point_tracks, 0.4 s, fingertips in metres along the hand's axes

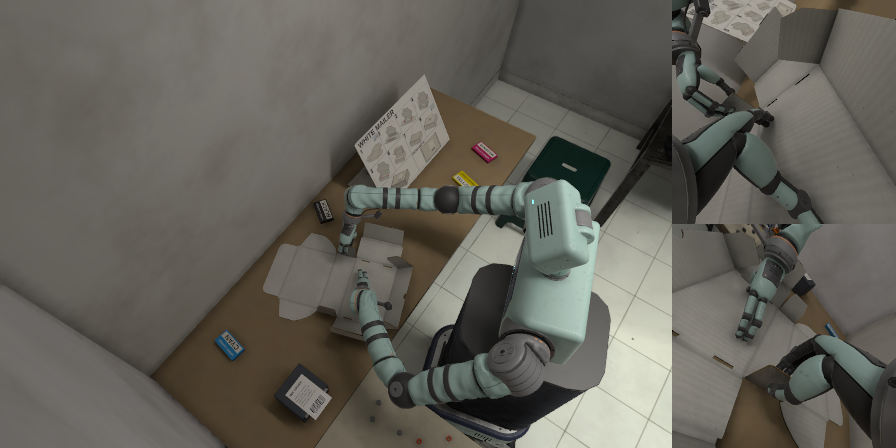R 43 82 1684, 6 52 85, -49 76 -43, 16, tips 12 25 105, 17 55 105, 3 54 105. L 97 237 1656, 5 50 87, 8 86 -50, 81, tips 13 31 89, 18 -109 89, 3 -110 91. Base. Camera 1542, -6 -51 -86
0: (346.2, 229.2, 1.581)
1: (350.1, 242.8, 1.691)
2: (345.0, 251.0, 1.676)
3 thumb: (0.012, 0.025, 0.105)
4 index: (0.017, 0.055, 0.105)
5 middle: (0.003, 0.054, 0.105)
10: (363.5, 278.7, 1.552)
11: (365.2, 306.8, 1.631)
12: (362.1, 279.1, 1.682)
13 thumb: (0.013, 0.031, 0.089)
14 index: (0.018, -0.109, 0.089)
15 middle: (0.003, -0.110, 0.091)
base: (0.000, 0.000, 0.000)

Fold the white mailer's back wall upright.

0: (346.0, 229.3, 1.582)
1: (349.0, 244.3, 1.689)
2: (345.7, 249.6, 1.679)
3 thumb: (0.013, 0.033, 0.105)
4 index: (0.017, 0.048, 0.105)
5 middle: (0.003, 0.048, 0.105)
10: (363.4, 279.5, 1.560)
11: (365.4, 308.2, 1.636)
12: (362.2, 280.9, 1.688)
13 thumb: (0.014, 0.031, 0.089)
14 index: (0.018, -0.109, 0.090)
15 middle: (0.004, -0.097, 0.098)
